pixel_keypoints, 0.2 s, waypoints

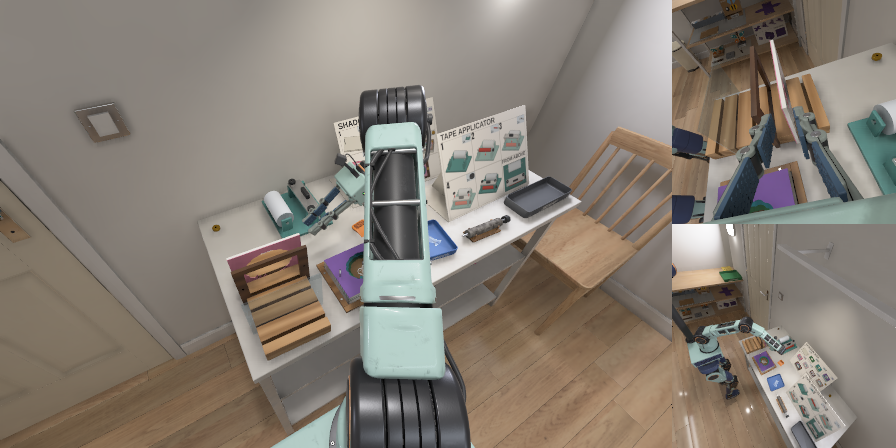R -60 -2 826, -73 67 15, -45 -63 63, 28. Base. Head -29 46. Camera 768, 0 -70 -72

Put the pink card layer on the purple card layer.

R505456503 B500500500
